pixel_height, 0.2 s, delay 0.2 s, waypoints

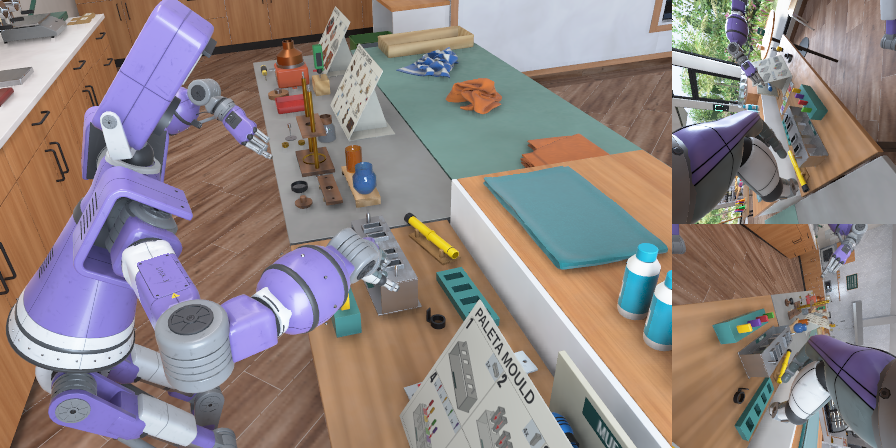R 46 693 897, 59 77 24, -38 0 93, 19, tips 15 23 124, 15 71 126, 6 43 74, -10 41 66. L -241 633 1411, 59 77 25, -38 0 92, 20, tips 15 -23 124, 15 -71 125, 7 -43 74, -10 -40 66. Base. Camera 926, -4 53 85, 100 8 0

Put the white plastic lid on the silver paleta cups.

R386278232500500500501t500499500i501499500m500500500r500500500 L265150293499500500499t500500500i500500500m500500499r500500500 B509507470
